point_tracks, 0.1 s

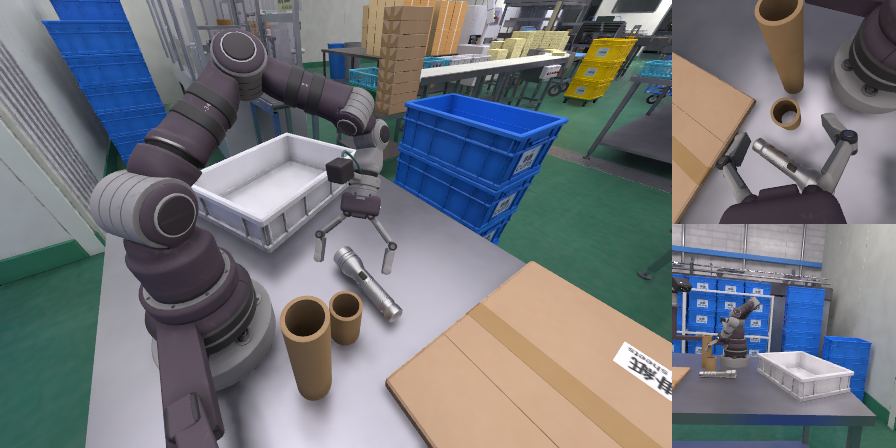R 22 60 357, -15 99 0, -97 -15 19, 86. Camera 1197, 0 -77 -64
0: (363.1, 182.6, 0.357)
1: (387.5, 271.4, 0.347)
2: (315.5, 258.2, 0.367)

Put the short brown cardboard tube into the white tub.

0: (361.5, 192.8, 0.360)
1: (385.7, 281.2, 0.350)
2: (314.3, 267.6, 0.370)
